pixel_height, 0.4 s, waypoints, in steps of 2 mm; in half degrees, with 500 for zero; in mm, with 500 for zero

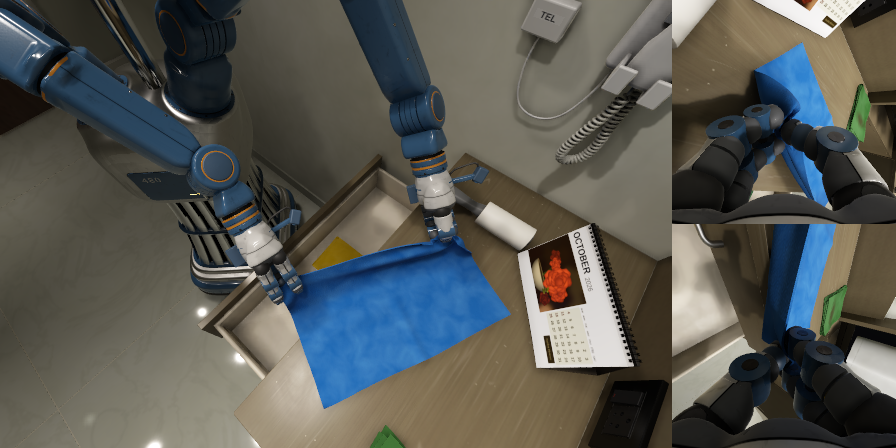R -100 510 158, 45 62 -64, 36 -78 -51, 0, tips 0 -5 116, 16 9 120, -20 5 118. L 190 507 255, 29 69 -66, -13 -66 -74, 0, tips 0 9 112, 16 -10 114, -16 -10 114. Camera 1420, -2 88 48, 100 2 0

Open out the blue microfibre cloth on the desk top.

R279268439510500507500t500513491i499487493m505492496 L424217441508500504500t500494496i499505497m501505497
